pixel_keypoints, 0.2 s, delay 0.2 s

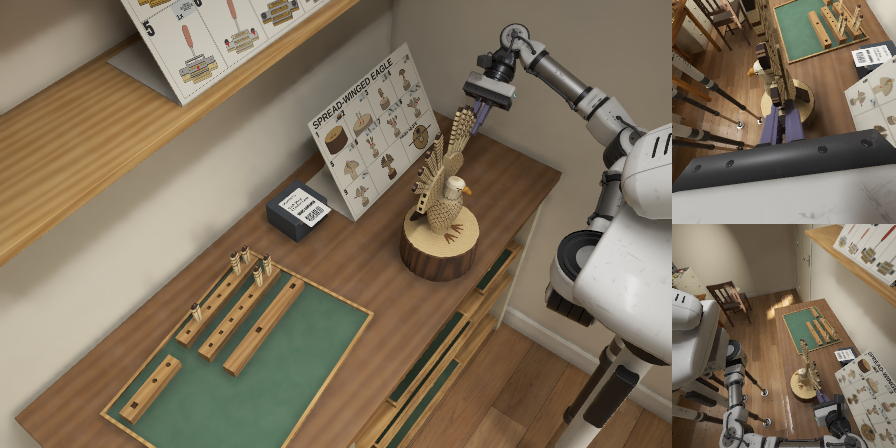R 311 -219 1524, -45 89 2, -82 -42 39, 6. Base. Camera 2209, -1 -63 -78

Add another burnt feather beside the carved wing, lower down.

R654292500635364501628360499 B500500500
